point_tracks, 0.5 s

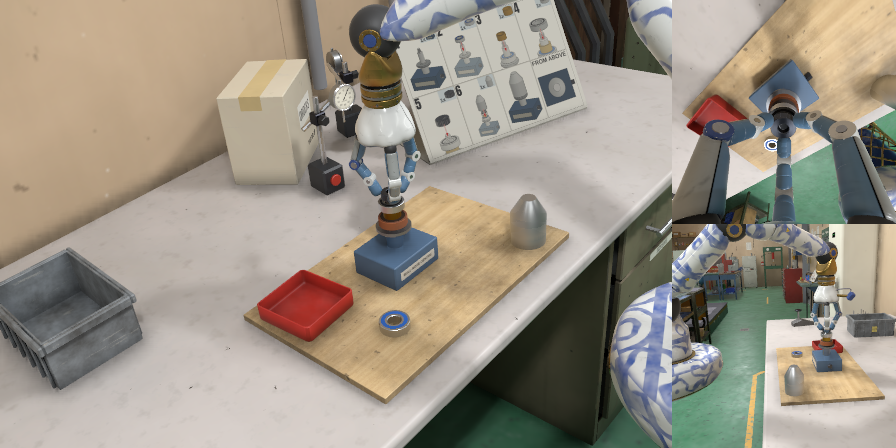R 85 -54 1151, 12 84 53, 91 12 -39, 26, tips 0 -22 146, 18 10 147, -17 10 146. Base. Camera 736, -12 -84 -53
0: (383.0, 117.9, 1.087)
1: (375.8, 186.7, 1.160)
2: (403.5, 189.6, 1.142)
3: (0.000, -0.022, 0.146)
4: (0.018, 0.010, 0.147)
5: (-0.017, 0.010, 0.146)
base: (0.000, 0.000, 0.000)

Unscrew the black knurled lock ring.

0: (382.8, 117.6, 1.086)
1: (378.4, 181.8, 1.170)
2: (400.8, 194.0, 1.130)
3: (0.000, -0.026, 0.146)
4: (0.022, 0.012, 0.147)
5: (-0.021, 0.012, 0.146)
